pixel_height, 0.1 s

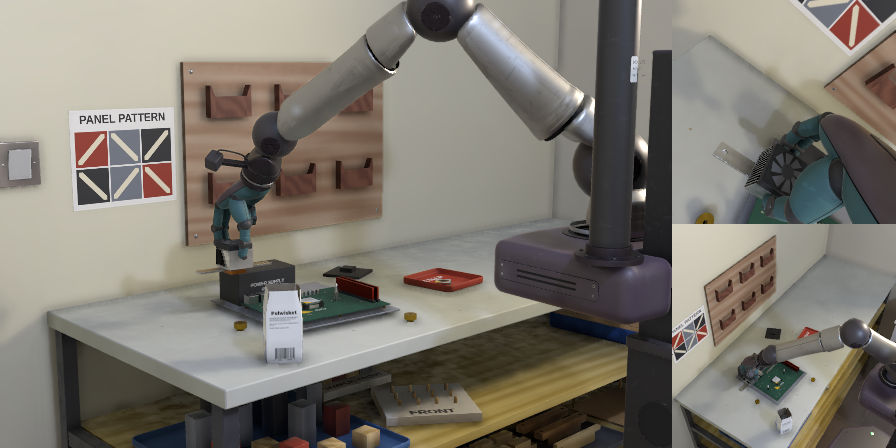R -181 314 1586, 0 100 0, -61 0 79, 42, tips 15 18 124, 23 75 125, 6 75 126, -10 41 56, -22 41 51. Base. Camera 445, 0 17 99, 100 0 0

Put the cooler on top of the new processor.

R272249125500500499485t501520496i499490499m499490497r500502499l500500500 B500500500
